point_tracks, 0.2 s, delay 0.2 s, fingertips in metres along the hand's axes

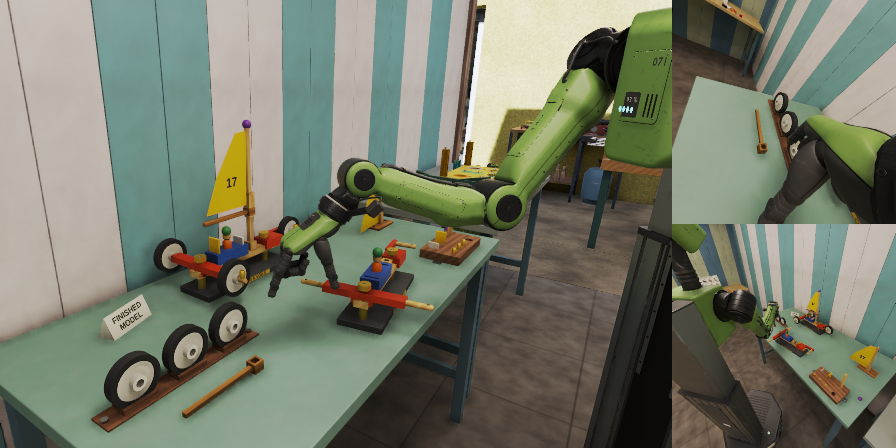R -58 115 800, -3 95 30, -94 8 -32, 71, tips 15 -12 123, 16 106 123, 6 43 74, -10 40 66. Base. Camera 493, 3 -95 -31
0: (303.3, 223.2, 0.764)
1: (326.9, 283.2, 0.815)
2: (278.2, 289.4, 0.785)
3 thumb: (0.015, -0.012, 0.123)
4 index: (0.016, 0.106, 0.123)
5 middle: (0.006, 0.043, 0.074)
6 ring: (-0.010, 0.040, 0.066)
base: (0.000, 0.000, 0.000)

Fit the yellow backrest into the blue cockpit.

0: (303.6, 222.9, 0.765)
1: (327.1, 282.9, 0.816)
2: (278.5, 289.0, 0.786)
3 thumb: (0.016, -0.013, 0.123)
4 index: (0.016, 0.105, 0.123)
6 ring: (-0.010, 0.040, 0.067)
base: (-0.106, -0.005, 0.104)
